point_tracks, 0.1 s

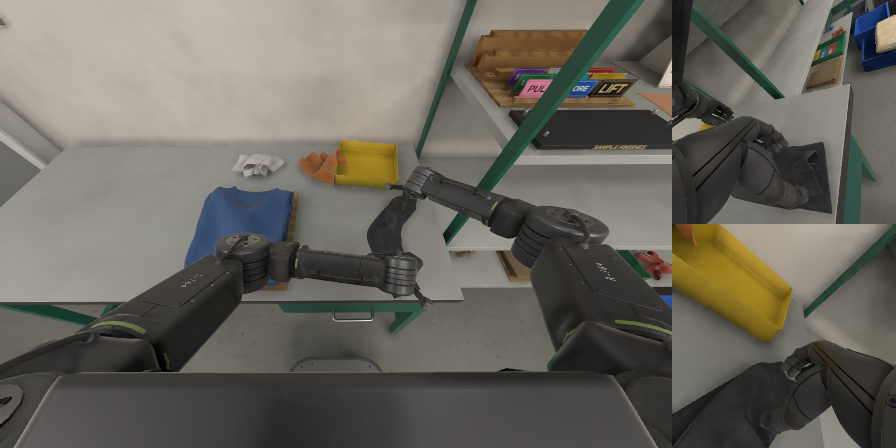R 244 -84 788, 0 58 82, 36 -76 54, 56, tips 12 5 104, 18 74 105, 4 73 105, -11 73 102, -23 74 92. L 191 146 612, 0 58 81, -66 62 -44, 55, tips 13 -6 105, 18 -73 106, 3 -73 105, -11 -74 102, -23 -75 92. Base. Head 0 54. Camera 771, 0 -58 -82
0: (414.3, 173.3, 0.690)
1: (402.3, 207.0, 0.767)
2: (406.4, 191.7, 0.808)
3: (0.012, 0.005, 0.104)
4: (0.018, 0.074, 0.105)
5: (0.004, 0.073, 0.105)
6: (-0.011, 0.073, 0.102)
7: (-0.023, 0.074, 0.092)
10: (417.9, 256.0, 0.514)
11: (397.5, 286.4, 0.596)
12: (411.6, 266.7, 0.628)
13: (0.013, -0.006, 0.105)
14: (0.018, -0.073, 0.106)
15: (0.003, -0.073, 0.105)
16: (-0.011, -0.074, 0.102)
17: (-0.023, -0.075, 0.092)
base: (0.000, 0.000, 0.000)
head: (-0.002, 0.951)

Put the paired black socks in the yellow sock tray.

0: (416.5, 167.3, 0.673)
1: (404.0, 202.4, 0.750)
2: (407.9, 187.1, 0.791)
4: (0.017, 0.074, 0.105)
6: (-0.010, 0.073, 0.102)
7: (-0.024, 0.075, 0.092)
10: (419.6, 252.0, 0.482)
11: (397.6, 284.8, 0.563)
12: (412.6, 264.1, 0.596)
13: (0.013, -0.005, 0.105)
